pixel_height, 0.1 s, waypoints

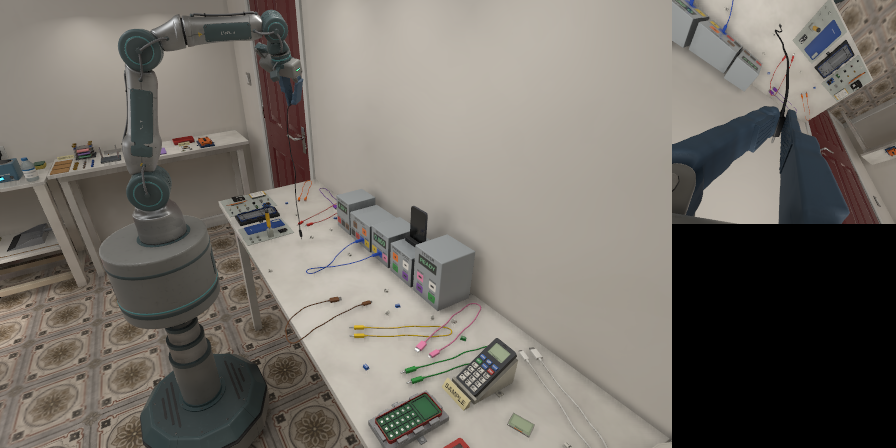R -164 241 1372, 9 93 35, -82 -13 55, 8. Base. Camera 776, -2 47 88, 100 5 0

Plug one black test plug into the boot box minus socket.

R291100536500500499498 B500500501
